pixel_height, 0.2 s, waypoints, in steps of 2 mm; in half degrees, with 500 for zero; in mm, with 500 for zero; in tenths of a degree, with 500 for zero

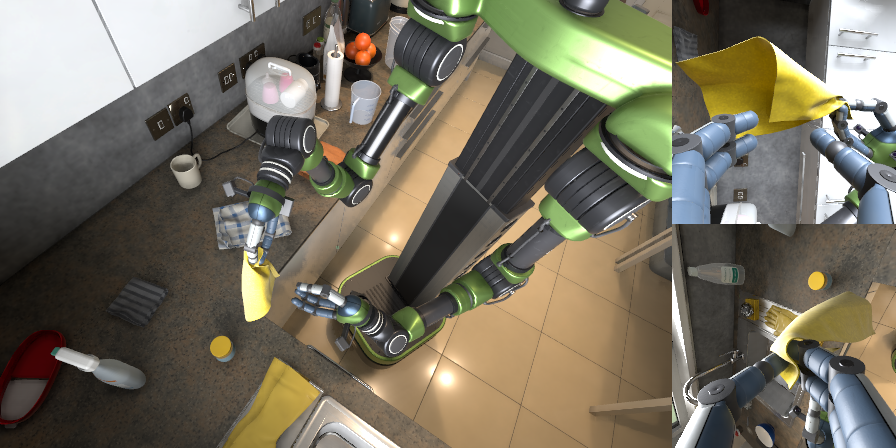R -105 585 294, -22 81 -55, 18 58 79, 0, tips 0 -4 145, 12 3 146, -12 4 147. L -13 695 265, -95 -12 27, 12 -99 -3, 46, tips 0 32 145, 12 -31 147, -12 -31 147. Base. Camera 1903, 7 84 54, 100 -9 0

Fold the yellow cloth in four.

Rt500528482i500477487m500475485 L299291604500500500501t500500500i500500500m500500500 B500500500
